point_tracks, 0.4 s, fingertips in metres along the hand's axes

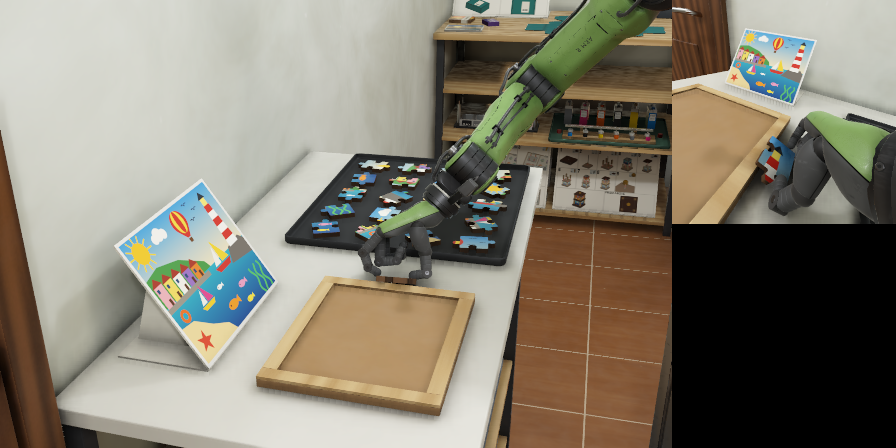R 95 93 1306, -10 99 0, -98 -10 15, 27, tips 16 18 107, 16 77 108, 6 44 69, -10 41 61. Base. Camera 623, -3 -91 -40
0: (401.3, 206.5, 1.306)
1: (408.2, 281.5, 1.302)
2: (379.2, 278.2, 1.310)
3 thumb: (0.016, 0.018, 0.107)
4 index: (0.016, 0.077, 0.108)
5 middle: (0.006, 0.044, 0.069)
6 ring: (-0.010, 0.041, 0.061)
base: (0.000, 0.000, 0.000)

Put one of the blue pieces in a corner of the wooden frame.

0: (401.5, 206.6, 1.306)
1: (409.4, 281.7, 1.302)
2: (378.2, 278.1, 1.310)
3 thumb: (0.016, 0.015, 0.108)
4 index: (0.016, 0.079, 0.109)
5 middle: (0.006, 0.044, 0.073)
6 ring: (-0.010, 0.040, 0.065)
